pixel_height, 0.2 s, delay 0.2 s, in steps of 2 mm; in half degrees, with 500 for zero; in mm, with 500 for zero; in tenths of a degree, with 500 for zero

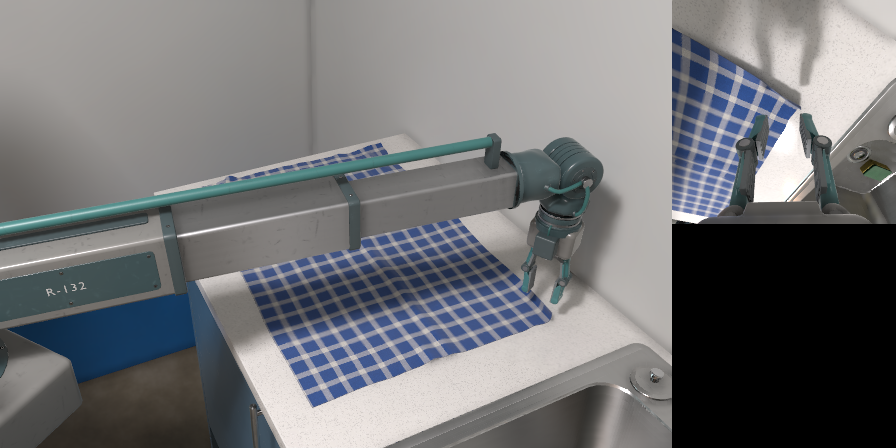R 344 753 887, 0 100 0, 81 0 -59, 36. Base. Camera 1726, 0 58 82, 100 -1 0

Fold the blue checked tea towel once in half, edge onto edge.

R544287486500539500500 B500500500
